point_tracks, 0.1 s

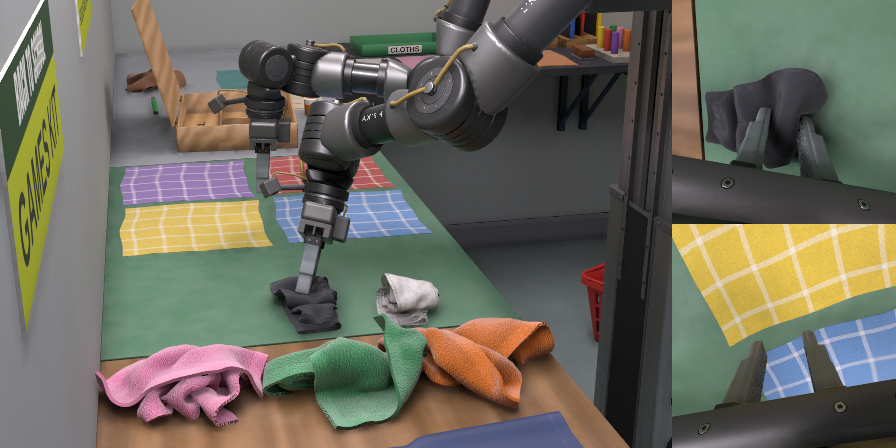R -128 -73 1810, -5 94 34, -3 -34 94, 36. L -46 93 1538, -22 97 -10, 5 11 99, 27. Base. Camera 1437, -1 -94 -34
0: (263.5, 114.3, 1.769)
1: (261.0, 186.2, 1.784)
2: (262.1, 176.4, 1.836)
10: (321.3, 207.1, 1.549)
11: (304.9, 286.3, 1.561)
12: (302.5, 284.8, 1.514)
base: (0.000, 0.000, 0.000)

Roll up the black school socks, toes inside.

0: (263.5, 114.2, 1.769)
1: (261.0, 186.1, 1.783)
2: (262.1, 176.4, 1.836)
10: (321.2, 207.6, 1.547)
11: (304.8, 286.8, 1.555)
12: (302.8, 285.6, 1.515)
base: (0.000, 0.000, -0.001)
